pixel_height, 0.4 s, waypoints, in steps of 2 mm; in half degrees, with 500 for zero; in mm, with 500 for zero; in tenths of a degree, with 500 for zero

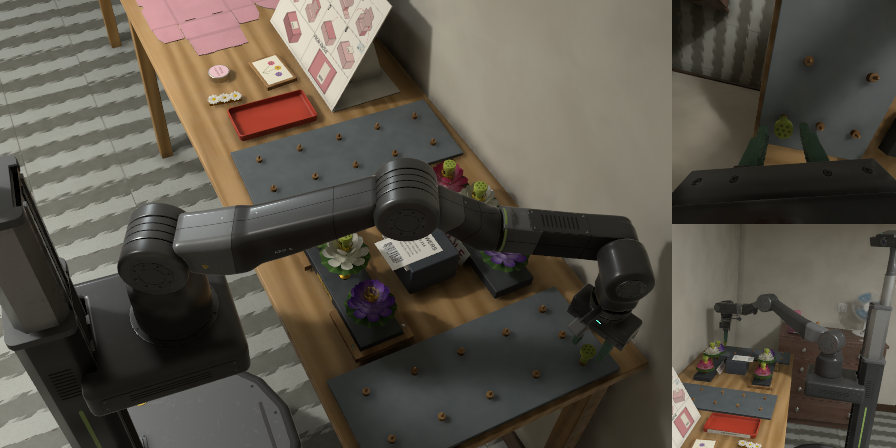R 465 1189 732, 0 100 0, -69 0 73, 40. Base. Camera 2060, 0 76 65, 100 0 0

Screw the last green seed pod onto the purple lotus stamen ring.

R588349429 B500500500
